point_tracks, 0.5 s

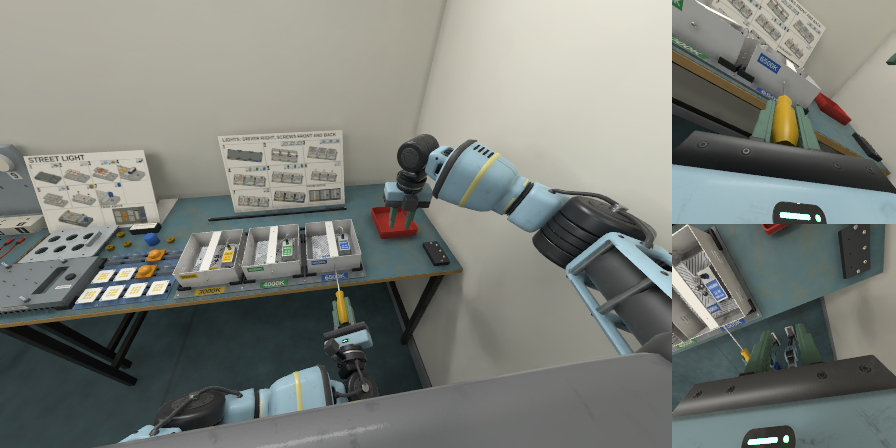R 181 -2 637, -1 75 66, 100 2 -1, 33. L 16 228 635, -15 -66 73, 93 -35 -13, 25. Base. Head -8 42. Camera 639, 0 -74 -67
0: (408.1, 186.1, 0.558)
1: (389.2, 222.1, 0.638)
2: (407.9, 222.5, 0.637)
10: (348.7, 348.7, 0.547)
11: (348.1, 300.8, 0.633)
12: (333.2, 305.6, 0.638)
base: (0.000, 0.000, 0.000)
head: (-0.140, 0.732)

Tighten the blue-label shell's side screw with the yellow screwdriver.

0: (408.1, 185.9, 0.559)
1: (389.2, 221.9, 0.638)
2: (407.9, 222.3, 0.638)
10: (347.9, 347.1, 0.551)
11: (342.9, 302.9, 0.644)
12: (338.3, 300.8, 0.633)
head: (-0.141, 0.730)
